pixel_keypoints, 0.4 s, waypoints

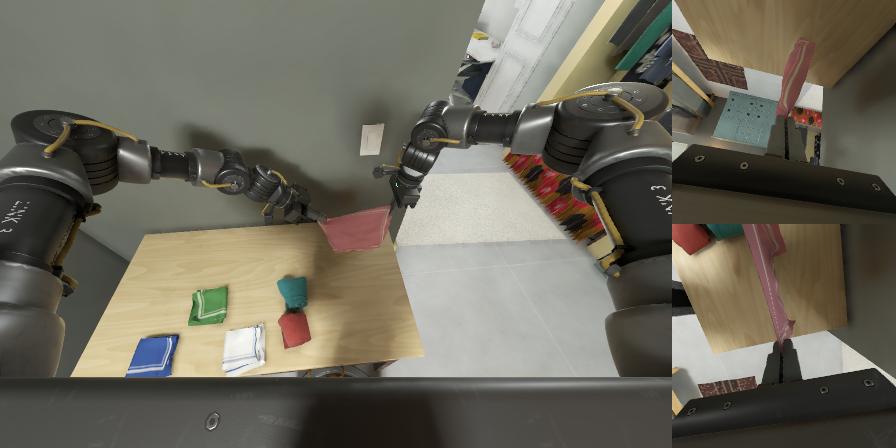R 177 -41 704, -14 62 77, -9 -79 61, 2. L -46 -21 694, 70 39 59, -9 -78 62, 2. Base. Head 0 52. Camera 1636, 0 -61 -79

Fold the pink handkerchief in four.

R569436498556481502555477494 L453462497484486494485491502
